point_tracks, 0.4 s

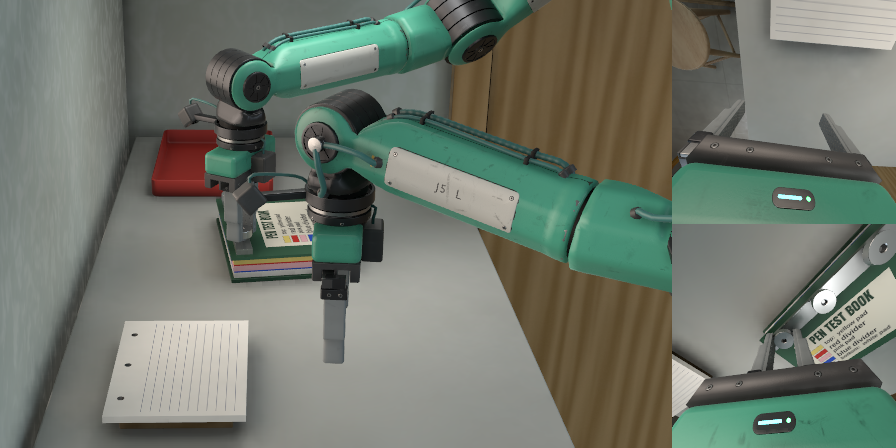R -129 5 1530, -3 92 39, 43 -34 83, 27. L 0 102 1163, -2 92 39, 4 -39 92, 110. Base. Camera 668, 3 -92 -39
0: (240.0, 143.4, 1.483)
1: (231.9, 232.6, 1.510)
2: (249.1, 220.8, 1.549)
10: (338.2, 214.7, 1.116)
11: (337.9, 293.3, 1.223)
12: (332.4, 352.4, 1.103)
base: (0.000, 0.000, 0.000)

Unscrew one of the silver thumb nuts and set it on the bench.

0: (239.8, 143.5, 1.483)
1: (247.1, 232.4, 1.513)
2: (233.8, 221.2, 1.547)
10: (338.3, 214.5, 1.116)
11: (337.9, 293.2, 1.223)
12: (332.4, 352.2, 1.103)
